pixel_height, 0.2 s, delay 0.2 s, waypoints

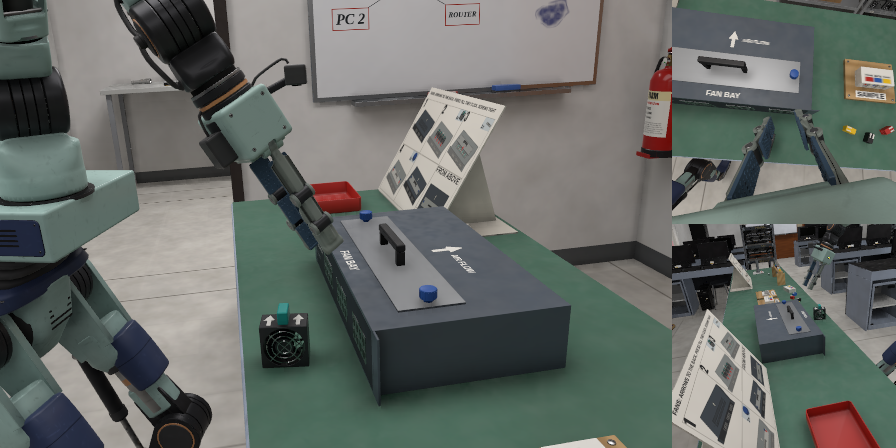R -34 231 665, 48 87 7, 47 -20 -86, 38. Camera 332, -1 32 95, 100 4 0

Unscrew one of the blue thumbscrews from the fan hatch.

R387244081494501537500
